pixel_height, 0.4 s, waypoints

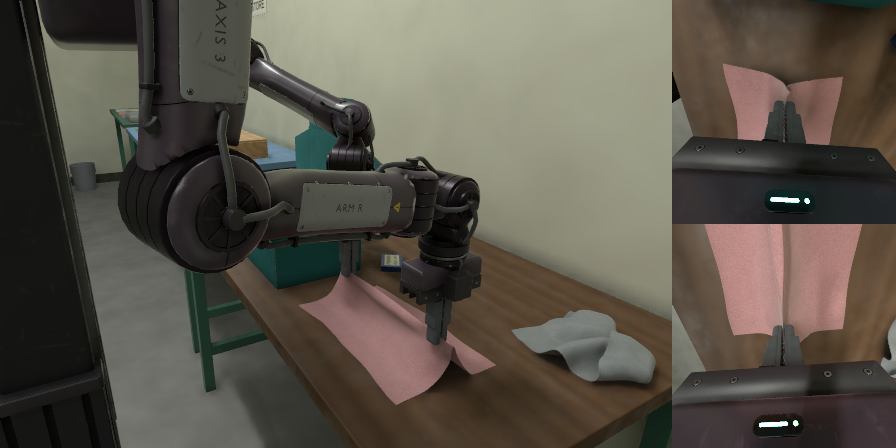R 148 375 584, 0 100 0, 87 0 49, 2. L 24 375 808, 0 100 0, 88 0 48, 2. Base. Camera 446, 0 33 94, 100 0 0

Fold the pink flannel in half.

R440310106500500499499 L350251106500499501499 B500500500
